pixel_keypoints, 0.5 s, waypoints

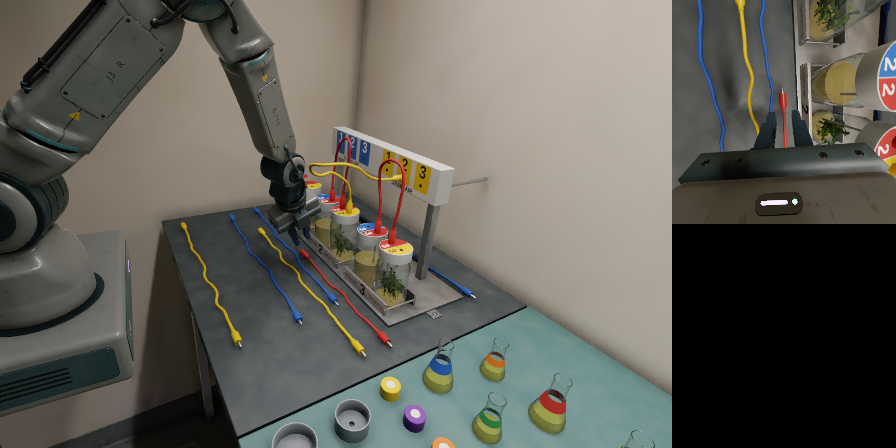R -85 32 898, 9 65 75, 82 -47 31, 21. Base. Camera 495, 6 -90 -43

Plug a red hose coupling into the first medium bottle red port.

R460490553461542548474531547 B500500500
